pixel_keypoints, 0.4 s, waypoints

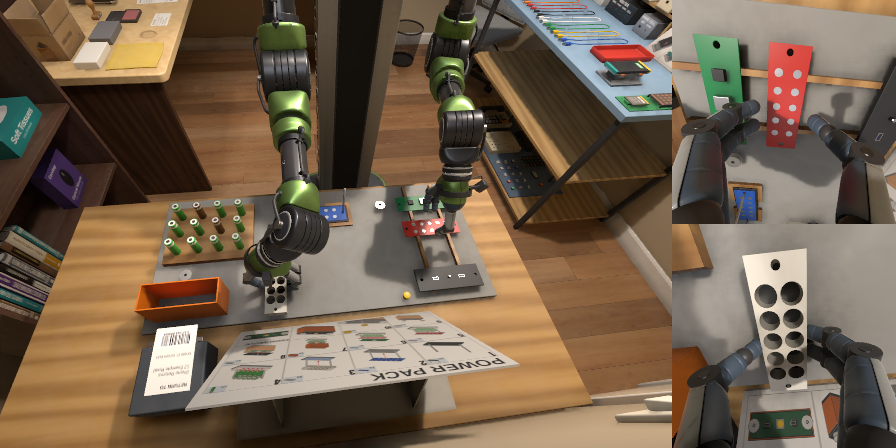R -137 137 692, -3 54 84, 99 -6 8, 42, tips 0 -30 145, 12 30 146, -12 30 146. L 250 -14 766, -4 53 85, 12 85 -52, 52, tips 0 35 146, 12 -34 147, -12 -34 147. Base. Camera 688, 3 -55 -84

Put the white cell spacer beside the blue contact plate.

R426519389425565405448561406t500513497i500487497m500487497 L615446500602507503593475497t500501500i500499500m500499500 B500500500
